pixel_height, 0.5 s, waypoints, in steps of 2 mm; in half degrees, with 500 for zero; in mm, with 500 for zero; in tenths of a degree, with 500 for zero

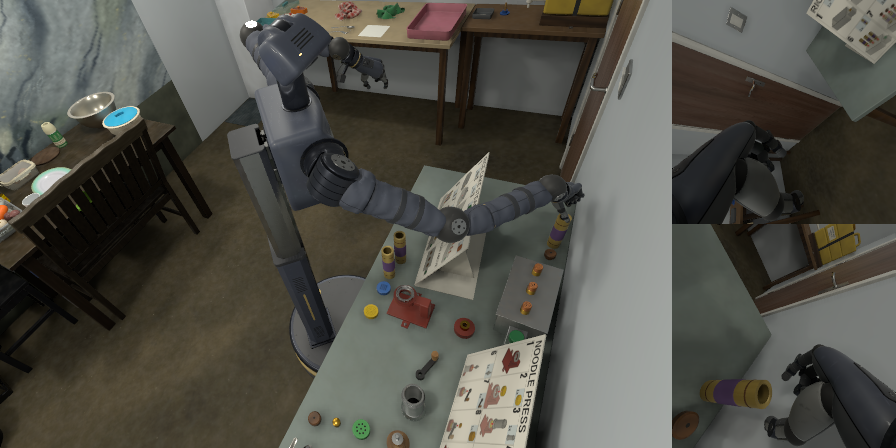R 581 991 836, 43 88 -19, 40 0 92, 33, tips 15 13 124, 15 80 126, 7 44 74, -10 40 66, -21 39 60. L 36 791 1387, 11 91 40, -96 0 27, 32, tips 15 -15 124, 15 -79 126, 6 -43 74, -10 -41 66, -22 -39 59. Base. Camera 1963, -12 74 66, 99 15 0

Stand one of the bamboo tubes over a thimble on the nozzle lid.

R563218467500500500491t500506500i500494500m500500500r500500500l500500501 L376085586500500500501t500500500i500500500m500500500r500500500l500500500 B500500500
